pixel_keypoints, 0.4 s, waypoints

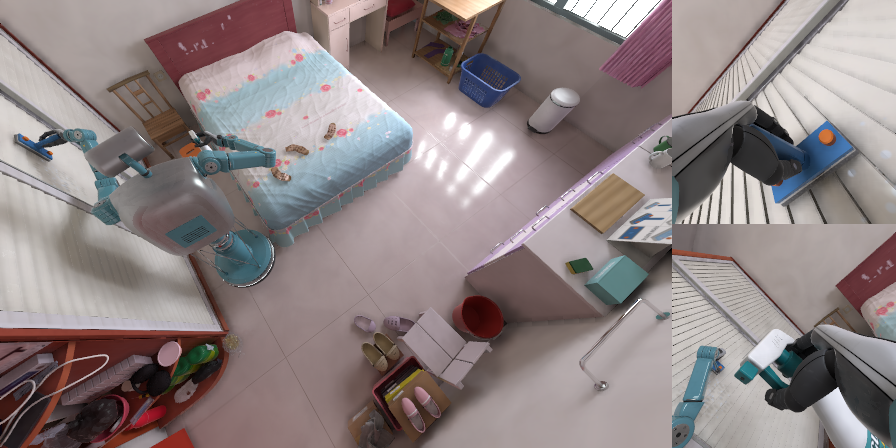R -836 -485 1471, -86 48 -18, -51 -81 29, 33, tips 14 21 124, 19 74 125, 4 63 124. L -1517 -422 1294, -82 54 -21, 58 74 -35, 21, tips 15 -26 124, 21 -63 125, 4 -62 125. Base. Camera 2123, -4 -40 -91

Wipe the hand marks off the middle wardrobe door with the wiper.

R378364499360380501358373497t502508499i501495500m500498499 L231364497207383499207379494t503467487i498518494m501514493 B500500500
